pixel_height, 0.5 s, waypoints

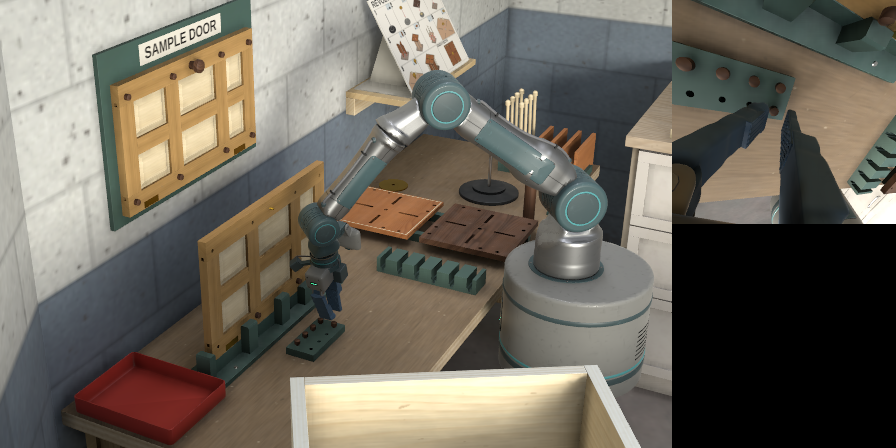R -10 1241 2154, 13 97 23, 46 -26 85, 21. Base. Camera 1310, 0 43 90, 100 0 0

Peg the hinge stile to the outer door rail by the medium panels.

R332320031 B500500500
